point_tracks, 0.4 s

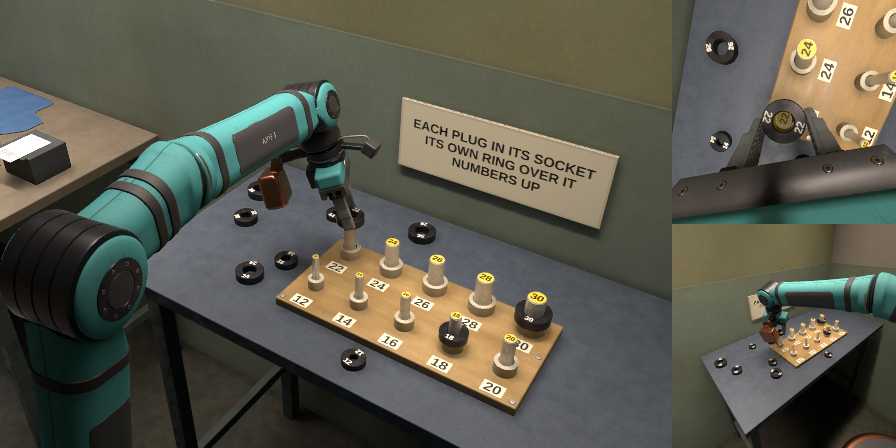R 24 -18 1296, 30 79 53, -7 58 -81, 50. Camera 830, 0 -82 -58
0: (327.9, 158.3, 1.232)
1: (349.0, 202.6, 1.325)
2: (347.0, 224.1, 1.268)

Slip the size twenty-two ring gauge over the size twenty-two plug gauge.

0: (327.3, 165.5, 1.240)
1: (348.7, 209.5, 1.330)
2: (346.8, 229.7, 1.278)
